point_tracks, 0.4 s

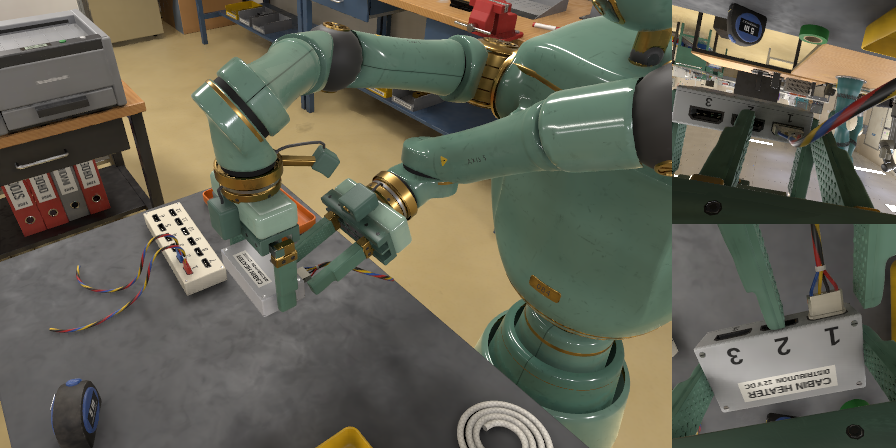R -89 56 608, 0 79 61, 58 50 -64, 104. L -36 53 606, -76 61 -24, 60 49 -63, 46. Camera 1455, 0 -79 -61
0: (250.2, 185.8, 0.535)
1: (236.5, 242.9, 0.648)
2: (288.0, 301.0, 0.568)
10: (379.0, 206.9, 0.635)
11: (320.8, 283.8, 0.585)
12: (289.7, 253.3, 0.627)

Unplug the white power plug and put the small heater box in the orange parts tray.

0: (250.7, 185.0, 0.534)
1: (239.0, 244.4, 0.645)
2: (286.5, 297.6, 0.571)
10: (378.6, 207.0, 0.633)
11: (309.0, 273.2, 0.599)
12: (299.5, 263.9, 0.612)
